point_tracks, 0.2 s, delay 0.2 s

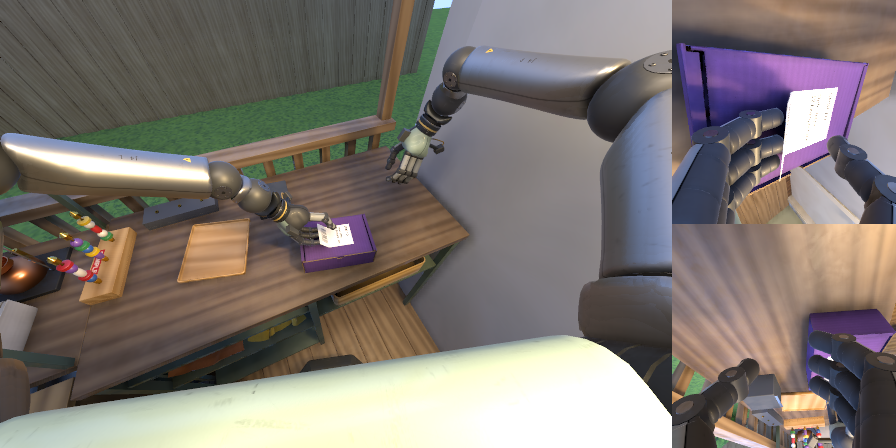R 177 -163 699, -40 60 69, 18 79 -58, 43, tips 0 -31 145, 23 30 147, 0 29 147, -23 30 146. L -52 28 671, 57 39 72, 80 -47 -37, 38, tips 0 48 146, 23 -10 147, 0 -7 142, -23 -10 147. Base. Head -7 53. Camera 658, 0 -60 -80
0: (417.0, 137.6, 0.616)
1: (388.6, 164.4, 0.717)
2: (395.2, 177.6, 0.681)
3: (0.000, -0.031, 0.145)
4: (0.023, 0.030, 0.147)
5: (0.000, 0.029, 0.147)
6: (-0.023, 0.030, 0.146)
10: (288.8, 215.8, 0.584)
11: (325.2, 227.9, 0.660)
12: (310.4, 236.7, 0.682)
13: (0.000, 0.048, 0.146)
14: (0.023, -0.010, 0.147)
15: (0.000, -0.007, 0.142)
16: (-0.023, -0.010, 0.147)
base: (0.000, 0.000, 0.000)
head: (-0.125, 0.925)

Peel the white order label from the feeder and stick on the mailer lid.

0: (417.4, 137.7, 0.617)
1: (388.9, 164.4, 0.718)
2: (395.5, 177.7, 0.681)
6: (-0.023, 0.029, 0.146)
10: (301.0, 210.4, 0.576)
11: (328.0, 229.2, 0.666)
12: (310.2, 235.8, 0.676)
15: (0.000, -0.006, 0.142)
head: (-0.127, 0.927)
